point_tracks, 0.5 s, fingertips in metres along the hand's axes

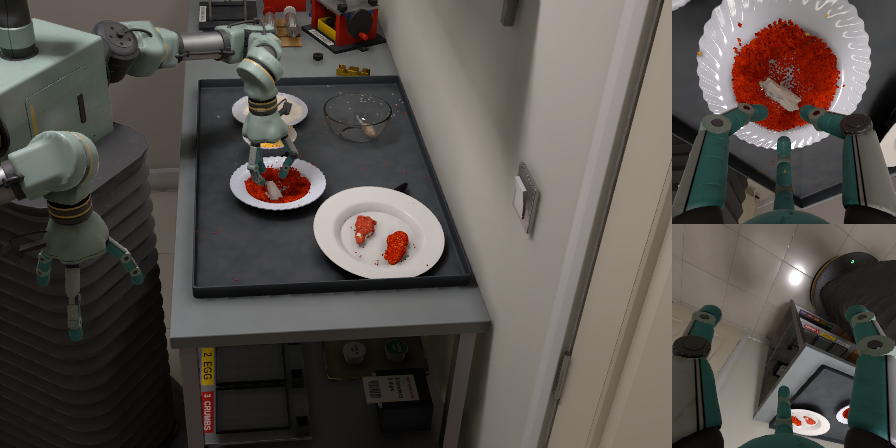R -377 106 1331, -3 81 59, -6 -59 81, 142, tips 0 -82 147, 71 41 147, -71 41 147. L -146 -111 1910, 3 84 55, 100 -3 0, 42, tips 0 29 146, 25 -15 147, -25 -14 146. Base. Camera 1108, 3 -81 -59
0: (73.4, 229.3, 1.261)
1: (74.9, 330.5, 1.266)
2: (93.4, 259.8, 1.396)
3 thumb: (0.000, -0.082, 0.147)
4 index: (0.071, 0.041, 0.147)
5 middle: (-0.071, 0.041, 0.147)
10: (263.4, 121.8, 1.844)
11: (281.9, 171.2, 1.910)
12: (253.1, 172.2, 1.910)
13 thumb: (0.000, 0.029, 0.146)
14 index: (0.025, -0.015, 0.147)
15 middle: (-0.025, -0.014, 0.146)
base: (0.000, 0.000, 0.000)

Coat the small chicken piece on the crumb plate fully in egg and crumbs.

0: (73.2, 228.7, 1.261)
1: (74.7, 329.8, 1.266)
2: (93.3, 259.2, 1.397)
3 thumb: (0.000, -0.083, 0.147)
10: (257.9, 118.3, 1.900)
11: (278.8, 172.3, 1.904)
12: (260.4, 172.6, 1.949)
15 middle: (-0.025, -0.015, 0.147)
